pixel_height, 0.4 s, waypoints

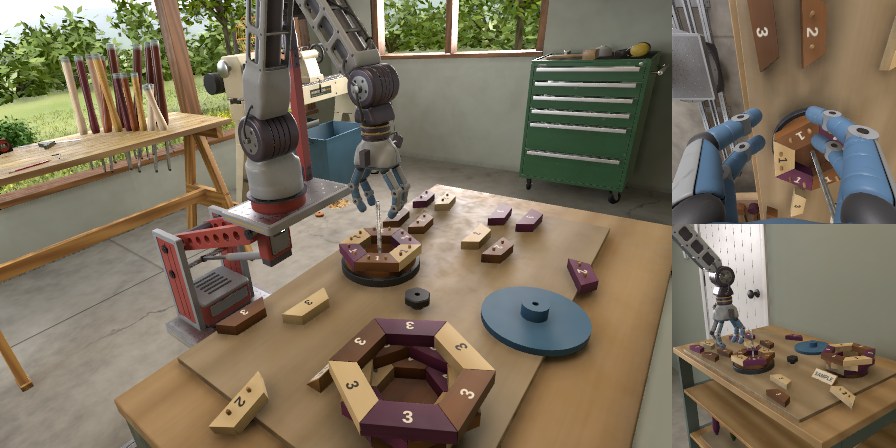R 64 368 844, 1 100 -1, 78 -1 -62, 48, tips 18 -31 146, 18 32 147, -18 41 147, -18 -31 147. Base. Camera 472, -4 43 90, 100 8 0

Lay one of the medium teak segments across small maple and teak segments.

R416202081501492501501t500499501i500500500m500496500r500499500 B500500500
